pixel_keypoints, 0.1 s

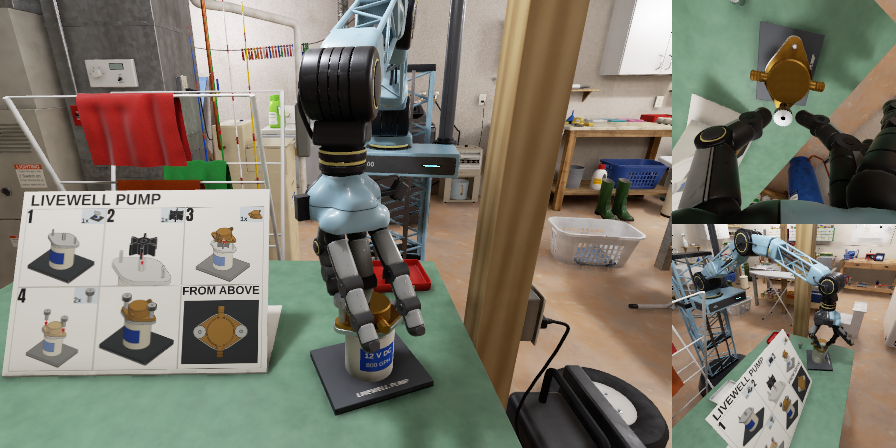R 11 97 530, 2 93 35, 44 31 -84, 32, tips 0 -29 176, 30 124 157, 0 26 178, -30 123 159. Base. Camera 1316, -1 -93 -36

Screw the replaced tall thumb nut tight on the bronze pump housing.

R505481500492590492521609510t500500500i500500500m500500500r500503498 B500500500
